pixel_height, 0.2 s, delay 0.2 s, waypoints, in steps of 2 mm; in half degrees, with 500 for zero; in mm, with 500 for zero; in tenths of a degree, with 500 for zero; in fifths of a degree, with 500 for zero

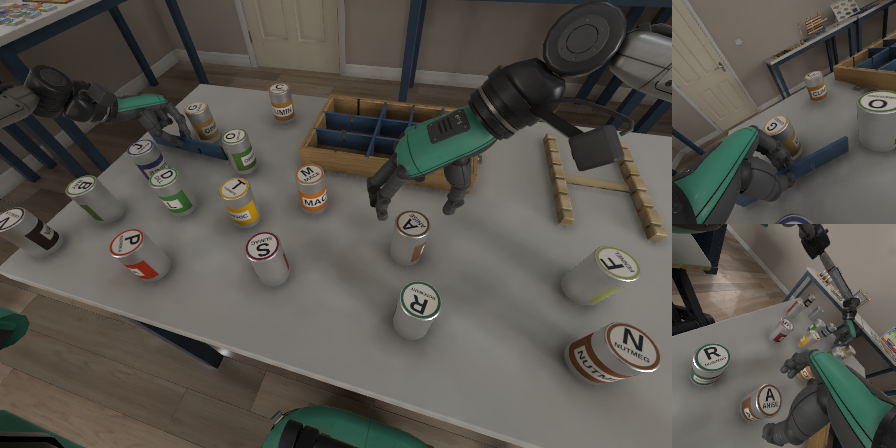R 93 309 260, -1 100 2, -100 -1 2, 74, tips 15 2 124, 24 91 125, 7 92 126, -10 40 66, -21 39 60. L -362 387 547, 28 96 4, -37 15 -92, 1, tips 15 -38 124, 24 -54 126, 6 -53 125, -10 -40 60, -21 -40 54. Base. Head 17 43. Camera 1243, -4 79 61, 100 5 0

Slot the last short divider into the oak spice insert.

R414206467500500500501t500500500i500498500m500500500r500500500l500500500 L169115456499499499499t502481493i498508497m499508496r500499497l500499498 B501500500 E499499
